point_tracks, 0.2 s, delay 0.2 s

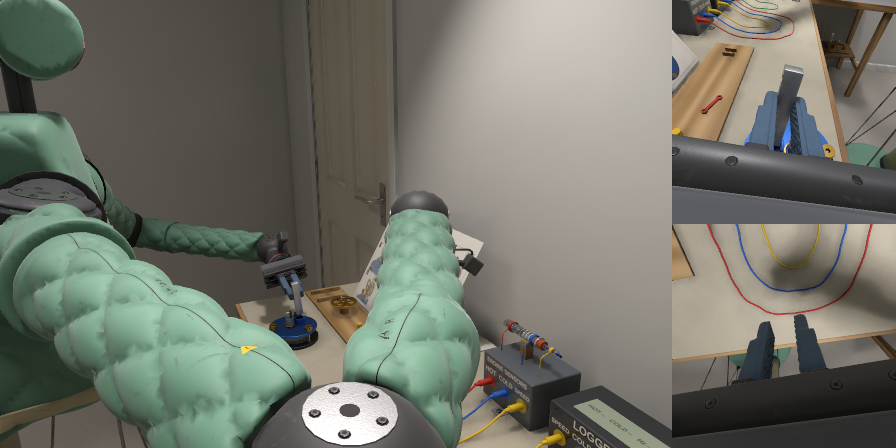R 129 196 802, 5 96 27, 40 23 -89, 22. L -100 170 1281, 37 47 -80, -93 26 -28, 15. Base. Camera 615, -5 -96 -26
0: (418.2, 277.0, 0.770)
1: (411.3, 343.9, 0.820)
2: (426.0, 355.9, 0.783)
10: (280.4, 265.7, 1.377)
11: (287.6, 294.0, 1.276)
12: (301.0, 289.8, 1.286)
base: (0.000, 0.000, 0.000)

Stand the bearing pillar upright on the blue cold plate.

0: (418.3, 277.2, 0.770)
1: (411.4, 344.0, 0.820)
2: (426.1, 356.0, 0.783)
10: (280.3, 269.0, 1.376)
11: (290.4, 297.2, 1.278)
12: (298.1, 294.8, 1.284)
